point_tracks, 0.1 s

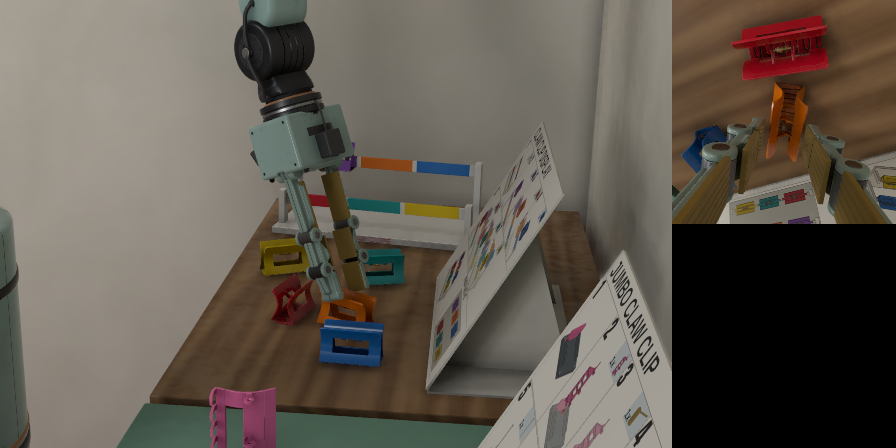R 9 77 1585, 28 96 4, 64 -22 74, 44. Camera 1386, 1 -96 -29
0: (317.2, 196.2, 1.581)
1: (326.5, 283.5, 1.562)
2: (355.2, 271.9, 1.609)

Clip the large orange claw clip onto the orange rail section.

0: (317.2, 196.2, 1.581)
1: (331.2, 281.5, 1.569)
2: (350.9, 273.6, 1.602)
